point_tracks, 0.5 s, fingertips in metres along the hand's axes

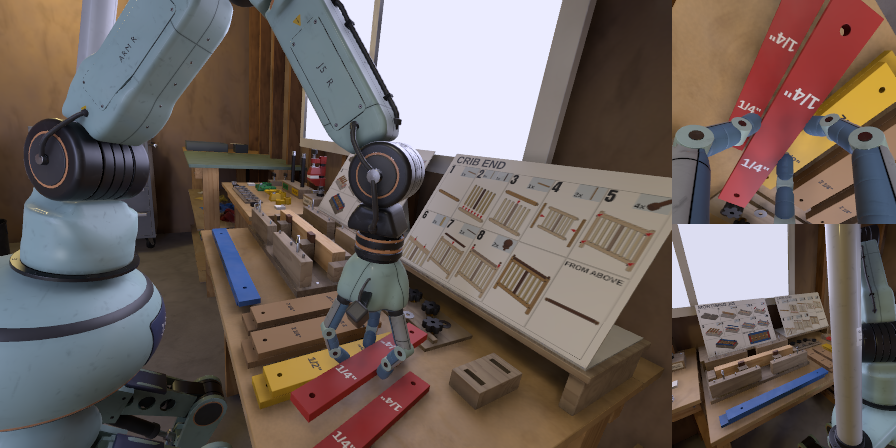R 41 181 422, -8 96 28, -66 -26 70, 45, tips 0 -33 147, 25 15 146, -25 15 145. Base. Camera 340, 8 -96 -28
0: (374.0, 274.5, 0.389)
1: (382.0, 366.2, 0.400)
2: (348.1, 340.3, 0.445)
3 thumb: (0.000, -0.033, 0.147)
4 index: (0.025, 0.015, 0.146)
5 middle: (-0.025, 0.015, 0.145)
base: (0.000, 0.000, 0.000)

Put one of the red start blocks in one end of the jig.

0: (345.6, 222.2, 0.487)
1: (348.2, 294.8, 0.503)
2: (330.3, 283.0, 0.538)
3 thumb: (0.000, -0.024, 0.145)
4 index: (0.019, 0.011, 0.144)
5 middle: (-0.020, 0.011, 0.143)
